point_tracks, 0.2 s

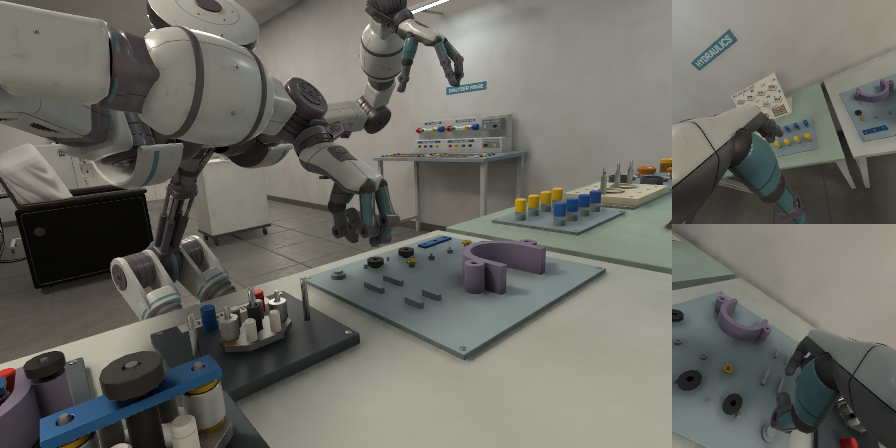R 43 33 630, 11 98 19, 59 9 -80, 18, tips 24 31 134, 25 85 135, 9 54 93. L 239 -371 1046, 8 97 23, -83 -6 55, 119, tips 22 14 152, 30 -130 154, 6 -130 154. Camera 241, -7 -97 -23
0: (354.3, 168.1, 0.607)
1: (354.5, 242.5, 0.645)
2: (370.0, 245.6, 0.615)
3: (0.024, 0.031, 0.134)
4: (0.025, 0.085, 0.135)
5: (0.009, 0.054, 0.093)
10: (424.8, 32.4, 1.018)
11: (401.5, 85.1, 1.084)
12: (452.3, 78.1, 1.007)
13: (0.022, 0.014, 0.152)
14: (0.030, -0.130, 0.154)
15: (0.006, -0.130, 0.154)

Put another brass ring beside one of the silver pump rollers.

0: (369.4, 170.4, 0.624)
1: (369.8, 243.0, 0.660)
2: (383.9, 245.6, 0.633)
3: (0.024, 0.034, 0.133)
4: (0.025, 0.080, 0.135)
5: (0.009, 0.054, 0.092)
10: (424.7, 32.6, 1.019)
11: (401.5, 85.2, 1.085)
12: (452.2, 78.2, 1.008)
